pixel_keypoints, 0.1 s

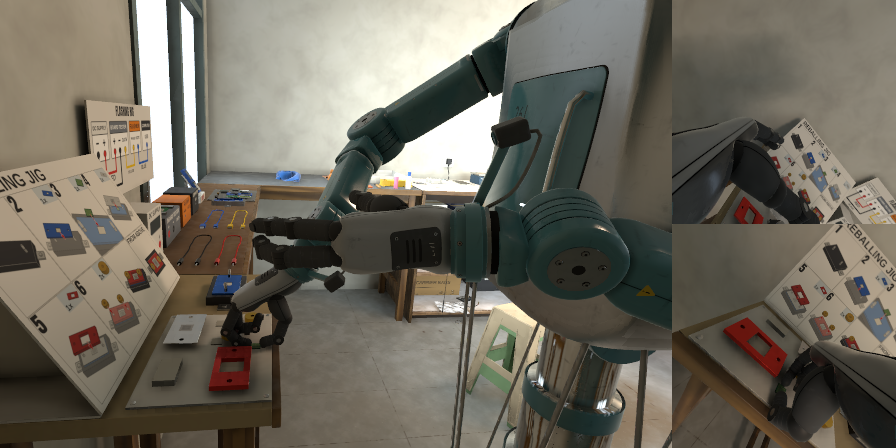R -128 196 629, -9 97 24, -99 -5 -16, 3, tips 18 33 106, 19 59 108, 6 43 70. L -22 -10 398, -62 -22 75, 78 -31 55, 96, tips 15 12 123, 21 -106 124, 4 -106 125. Camera 347, 6 -97 -25

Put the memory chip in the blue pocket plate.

R422578500425684500413684501t500501499i500497499m500500497 L567530500
